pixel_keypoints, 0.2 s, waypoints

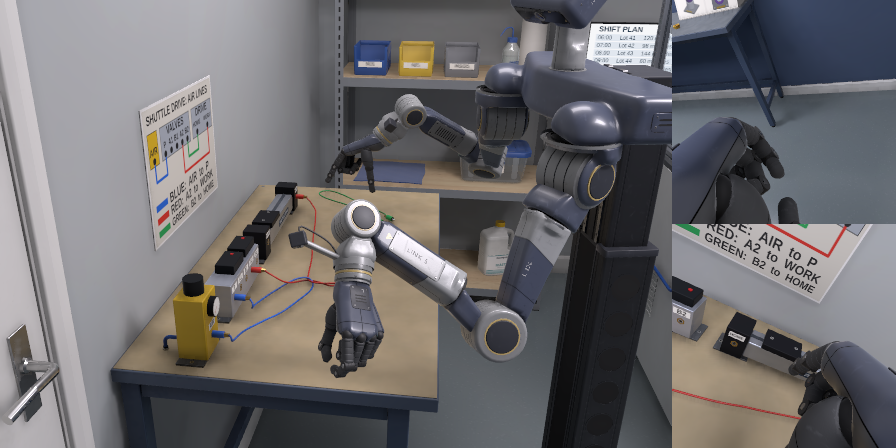R 36 -104 1663, -18 96 21, -95 -22 20, 72, tips 15 -12 123, 15 105 124, 6 43 74, -10 40 67, -21 39 59. L -10 225 1004, -33 91 24, -35 -36 87, 10, tips 17 -30 106, 18 -65 108, 7 -44 74, -10 -40 66, -21 -39 59. Base. Camera 725, 0 -92 -38

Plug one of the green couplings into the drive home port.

R524374506532448503501438505t500500500i500500501m500500500r500500500l500500500 L519613500490708498495722502t500500500i500500500m500500500r500500500l500500500 B500500500
